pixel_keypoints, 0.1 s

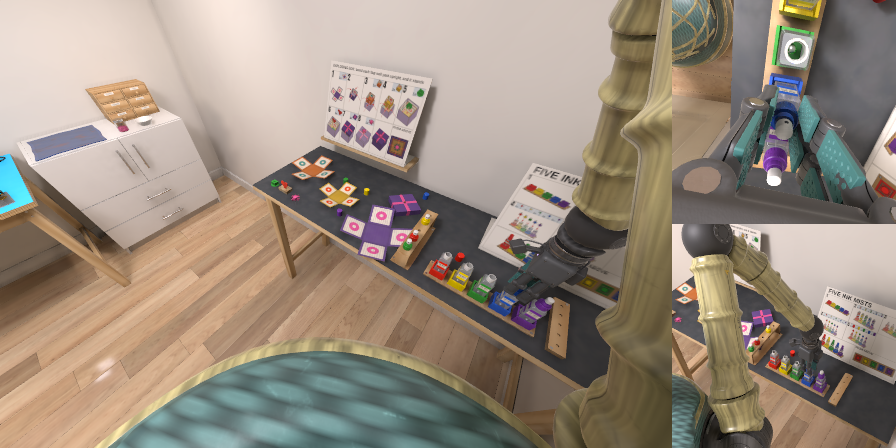R 457 158 554, 0 68 73, 71 -51 48, 23. Camera 624, 0 -69 -73

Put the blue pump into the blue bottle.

R715555504680599514683590494
